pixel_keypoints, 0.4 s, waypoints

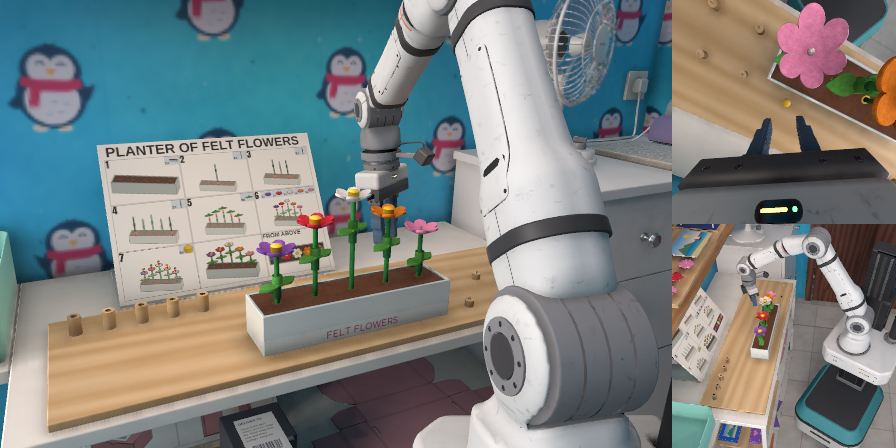R 89 18 1010, 7 96 26, -55 26 -80, 34. Base. Camera 454, 1 -95 -31

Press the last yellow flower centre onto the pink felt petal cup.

R546472516560562506540573516 B500500500
